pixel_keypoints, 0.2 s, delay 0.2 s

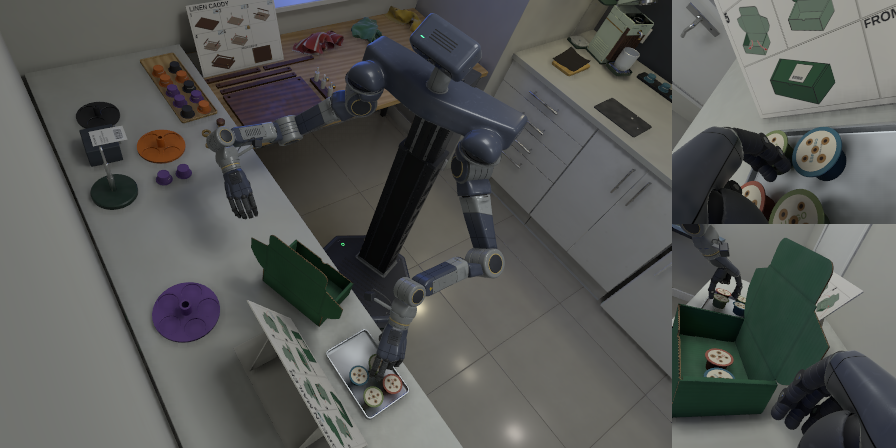R -264 -44 1473, 19 76 62, 32 54 -77, 24, tips 15 27 124, 21 67 125, 5 66 125, -13 67 122, -28 69 109. L 121 400 1354, -20 69 70, 24 -65 72, 73, tips 15 -3 124, 24 -90 125, 6 -91 125, -10 -40 66, -21 -39 59. Base. Camera 1334, 16 -59 -79

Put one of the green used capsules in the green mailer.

R404431500415473498417482502t500500500i500499500l500500500 L552675511542690506537724516t500491500i500510500m501509500r500500500l500500500 B500500500
